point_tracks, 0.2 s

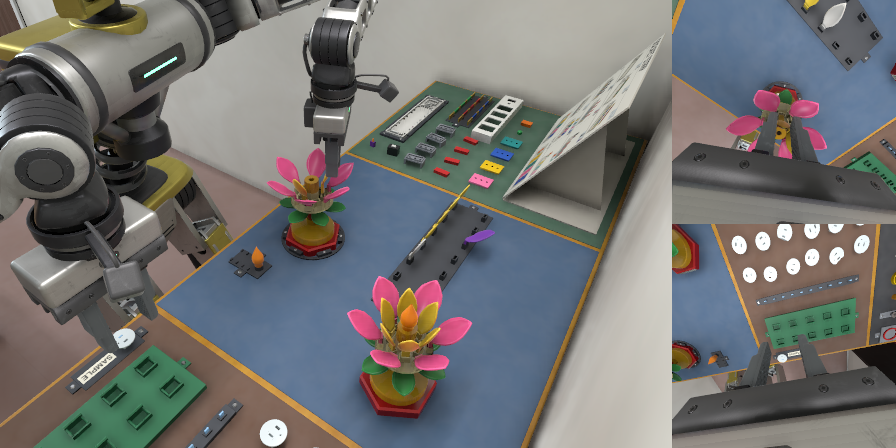R -213 100 482, -1 75 66, -57 54 -62, 38. L -5 -100 809, -1 75 66, -12 65 -75, 19. Base. Camera 633, 1 -75 -66
0: (85.9, 235.1, 0.403)
1: (149.2, 303.2, 0.500)
2: (100.5, 341.6, 0.464)
10: (332.7, 99.0, 0.729)
11: (330.6, 170.7, 0.794)
12: (333.5, 157.7, 0.823)
base: (0.000, 0.000, 0.000)

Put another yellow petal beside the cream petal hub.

0: (86.1, 235.0, 0.403)
1: (149.2, 303.1, 0.500)
2: (100.5, 341.4, 0.464)
10: (333.6, 99.0, 0.730)
11: (331.2, 170.4, 0.795)
12: (333.9, 158.2, 0.823)
